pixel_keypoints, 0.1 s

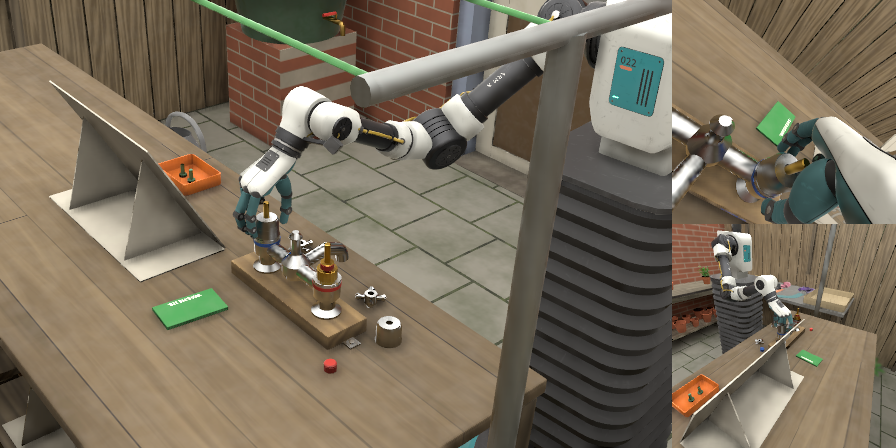R -127 -1 1611, -2 86 51, -78 31 -55, 58, tips 15 10 124, 24 83 126, 6 83 125, -10 41 65, -22 40 58. Base. Camera 949, 2 -86 -51

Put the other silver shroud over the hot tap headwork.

R429407497449483498413503496t500500500i500501500m500500500r500500501l500500501
